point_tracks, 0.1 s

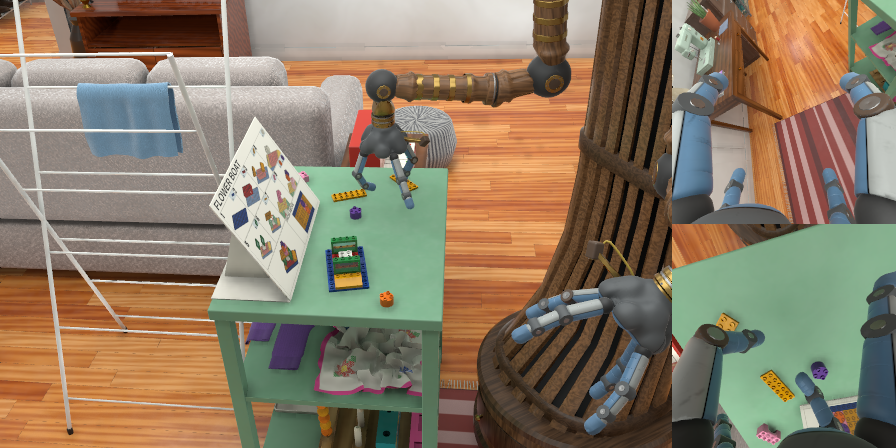R 133 -108 1966, 7 82 56, -92 27 -29, 69, tips 0 -50 179, 142 0 161, 0 38 170, -146 0 158. L 344 211 1107, -71 62 34, -17 -61 77, 195, tips 0 110 179, 110 0 179, 0 -110 179, -110 0 179. Base. Camera 1869, -7 -82 -57
0: (383.0, 143.2, 1.899)
1: (399.2, 178.6, 1.979)
2: (369.4, 187.1, 1.954)
3: (0.000, -0.050, 0.179)
4: (0.142, 0.000, 0.161)
5: (0.000, 0.038, 0.170)
6: (-0.146, 0.000, 0.158)
10: (629.6, 316.9, 1.067)
11: (535.5, 312.1, 1.190)
12: (593.8, 421.3, 1.024)
13: (0.000, 0.110, 0.179)
14: (0.110, 0.000, 0.179)
15: (0.000, -0.110, 0.179)
16: (-0.110, 0.000, 0.179)
base: (0.000, 0.000, 0.000)

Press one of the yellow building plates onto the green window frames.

0: (387.4, 139.1, 1.923)
1: (400.8, 174.6, 2.002)
2: (377.0, 182.1, 1.980)
3: (0.000, -0.038, 0.170)
4: (0.146, 0.000, 0.157)
5: (0.000, 0.034, 0.164)
10: (629.7, 316.8, 1.066)
11: (535.7, 312.0, 1.190)
12: (594.0, 421.3, 1.024)
